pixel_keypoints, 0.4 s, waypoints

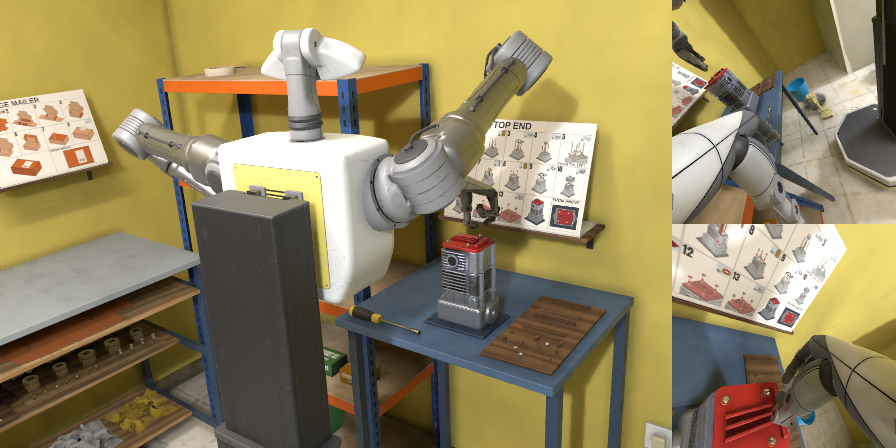R 376 5 1650, 14 97 21, 98 -16 11, 4, tips 17 37 122, 19 66 123, 7 48 80, -11 43 71. L -135 178 1748, 8 95 31, -93 -4 36, 74, tips 9 10 133, 16 -112 134, 6 -47 81, -11 -43 72. Base. Camera 817, -8 -95 -31

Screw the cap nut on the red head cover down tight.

R638442509638512504646508513t499500500i500500501m500500501r500500500 L446534500434593501467597499t500500500i500500500m500500500r500500500 B500500500
